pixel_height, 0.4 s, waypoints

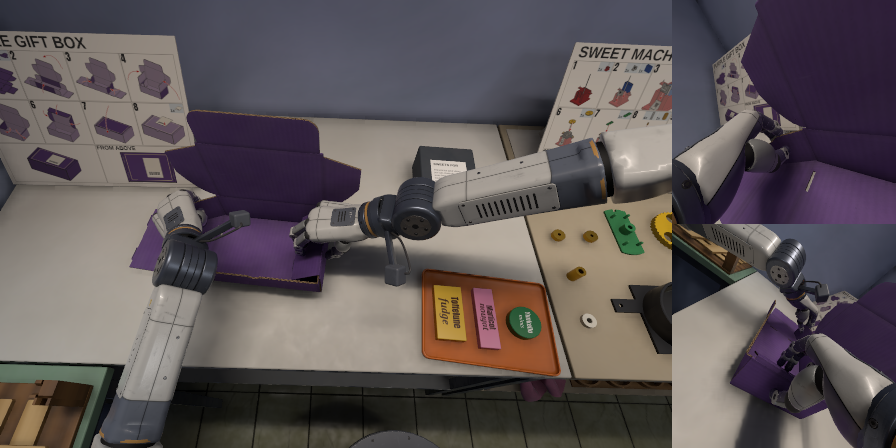R -22 571 271, -27 96 4, -95 -27 13, 35, tips 15 20 125, 23 70 125, 6 70 125, -10 41 63, -21 40 57. L -257 589 360, -1 89 46, 59 38 -71, 0, tips 15 -51 121, 22 -61 124, 5 -67 124, -10 -43 56, -22 -42 51. Camera 631, 2 87 50, 100 -3 0

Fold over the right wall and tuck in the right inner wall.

R318253046496500474477t500510499i500495500m500495500r500500499l500500500 L202214035499500500500t506483491i499518493m500514494r500501500l501501500
